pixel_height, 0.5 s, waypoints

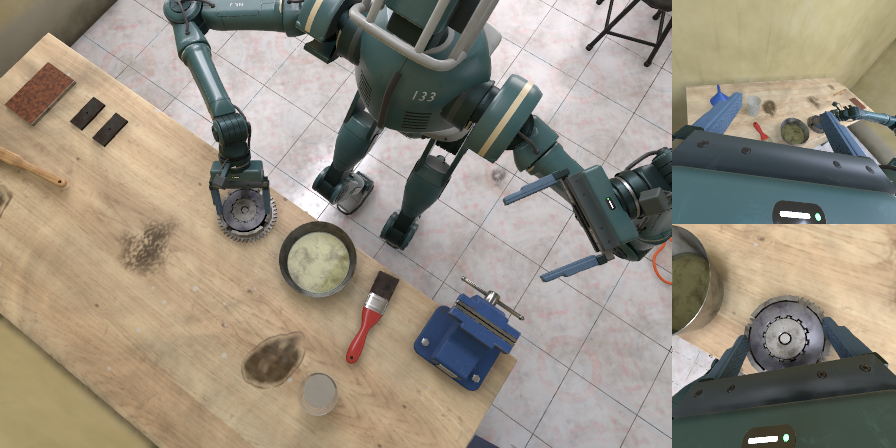R -218 1079 343, 1 82 -57, -100 0 -2, 102. L 280 661 168, -89 29 -34, -37 -6 93, 110. Camera 1130, 0 96 27, 100 0 0

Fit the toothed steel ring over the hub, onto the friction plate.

R243207051500500500508 L530236469
